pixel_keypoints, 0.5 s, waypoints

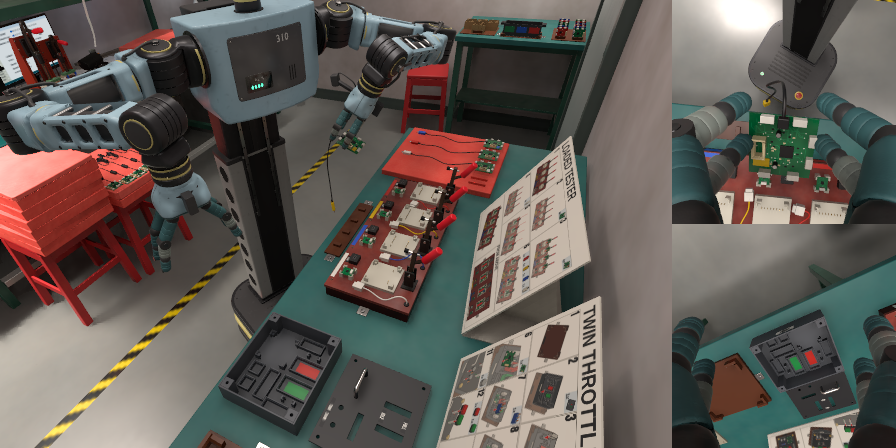R -242 30 688, 5 77 64, 78 -43 46, 112, tips 19 -66 131, 19 66 131, -19 66 131, -19 -66 131. L 21 -228 994, -40 59 71, 36 -61 71, 46, tips 19 31 131, 19 -31 131, -19 -33 131, -19 32 131. Base. Camera 707, -5 -77 -64

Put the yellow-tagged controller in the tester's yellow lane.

R341439500 L547369544535416538528436538t500500500i500500500m500512498r500489498
